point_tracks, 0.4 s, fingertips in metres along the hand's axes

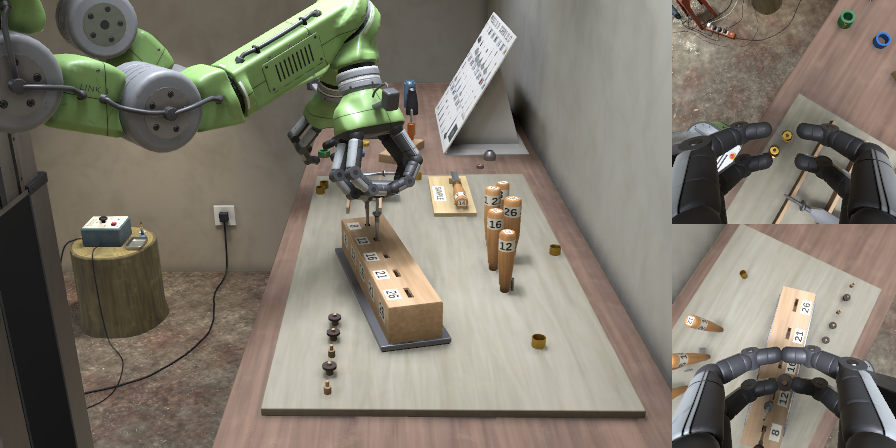R 66 -34 1070, 21 98 1, -90 20 -40, 0, tips 18 -8 130, 18 5 130, -18 15 131, -18 -14 130. L -31 -132 1544, -16 72 67, 89 -19 42, 23, tips 18 19 130, 18 -20 131, -18 -19 131, -18 19 131. Base. Camera 535, -3 -93 -38
0: (365.0, 112.3, 1.070)
1: (389.8, 197.0, 1.074)
2: (377.0, 199.7, 1.066)
3 thumb: (0.018, -0.008, 0.130)
4 index: (0.018, 0.005, 0.130)
5 middle: (-0.018, 0.015, 0.131)
6 ring: (-0.018, -0.014, 0.130)
10: (328.9, 105.9, 1.463)
11: (329.3, 154.3, 1.553)
12: (309.6, 157.7, 1.535)
13 thumb: (0.018, 0.019, 0.130)
14 index: (0.018, -0.020, 0.131)
15 middle: (-0.018, -0.019, 0.131)
16 ring: (-0.018, 0.019, 0.131)
base: (0.000, 0.000, 0.000)

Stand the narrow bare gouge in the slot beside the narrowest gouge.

0: (365.6, 112.6, 1.070)
1: (390.3, 197.3, 1.075)
2: (377.5, 200.0, 1.067)
3 thumb: (0.018, -0.007, 0.130)
4 index: (0.018, 0.002, 0.128)
5 middle: (-0.018, 0.011, 0.129)
6 ring: (-0.018, -0.011, 0.129)
10: (328.5, 111.7, 1.489)
11: (329.1, 158.4, 1.580)
12: (309.7, 161.9, 1.562)
16 ring: (-0.018, 0.020, 0.131)
